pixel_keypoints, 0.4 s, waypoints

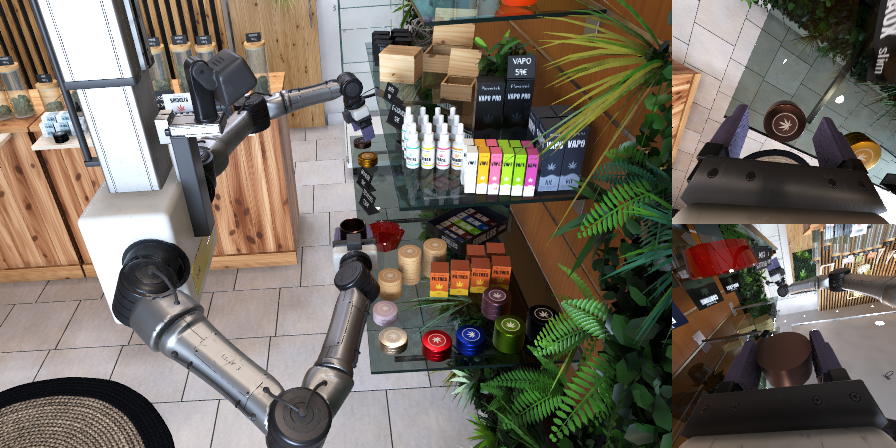R 40 27 1312, -2 -56 83, -100 6 2, 59. L 94 -314 1930, 30 74 60, 36 50 -79, 80. Camera 869, -6 -83 -56

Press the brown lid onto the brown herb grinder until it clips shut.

R519565500530515500501518500 L517319501532374501521357501
